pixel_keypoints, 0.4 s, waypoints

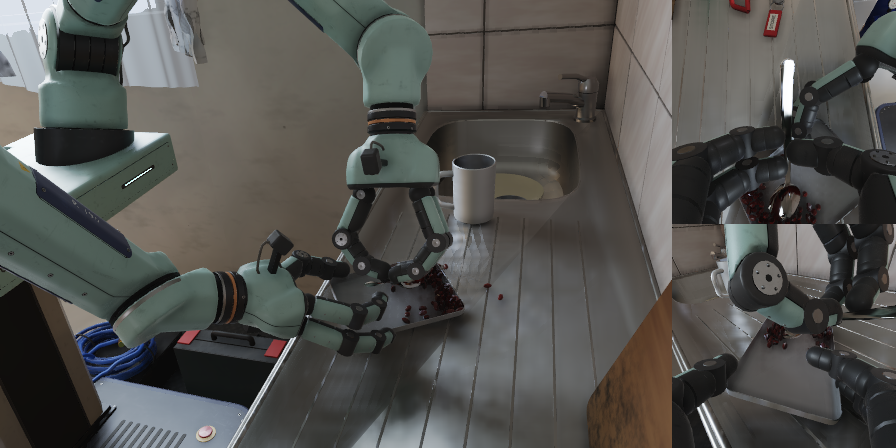R 30 95 732, 82 6 57, 47 50 -73, 86, tips 0 -59 176, 15 31 176, -15 67 177. L 71 68 677, 2 100 5, -93 0 35, 0, tips 0 14 159, 15 -8 160, -15 -7 159. Camera 469, -11 -88 -47

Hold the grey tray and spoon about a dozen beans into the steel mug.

R443606500506575492539635508t500523498i500500500m500461498 L549421524541562527559563524t500496497i500502499m500503498
